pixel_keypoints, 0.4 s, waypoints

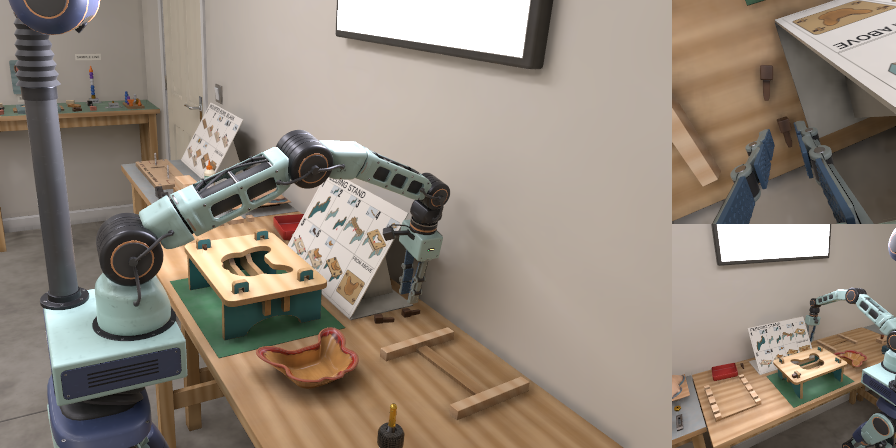R 183 166 1551, -11 86 50, -40 -50 77, 30. Base. Camera 768, 4 -94 -35

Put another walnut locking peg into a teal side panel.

R577563516574630515564612515 B499500500
